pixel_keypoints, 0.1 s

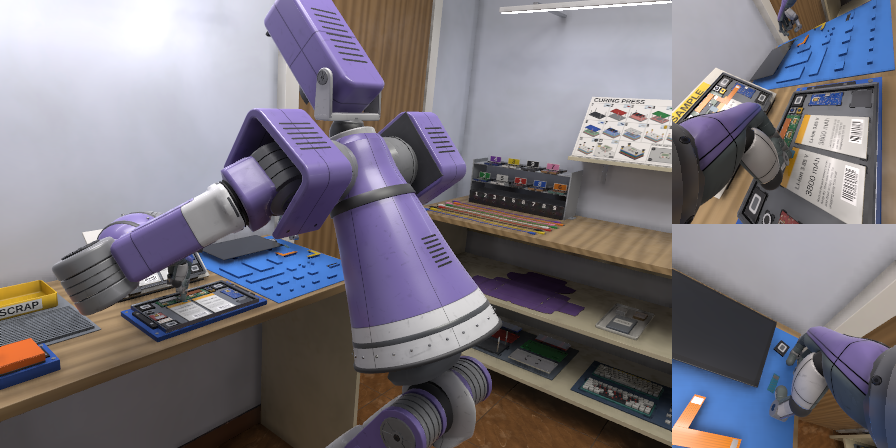R -166 51 1684, -9 97 22, -61 -23 76, 22, tips 17 21 106, 17 73 108, 6 43 74, -10 40 65. L -366 171 1174, -5 97 26, 4 26 -97, 0, tips 21 -44 80, 17 -47 124, 7 -43 74, -10 -40 66. Base. Camera 1316, 5 -97 -25

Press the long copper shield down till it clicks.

R453469500453522502449519498t500500500i500500500m500500500r500500500 L344526500t501500500i500499501m500500500r500499500 B500500500
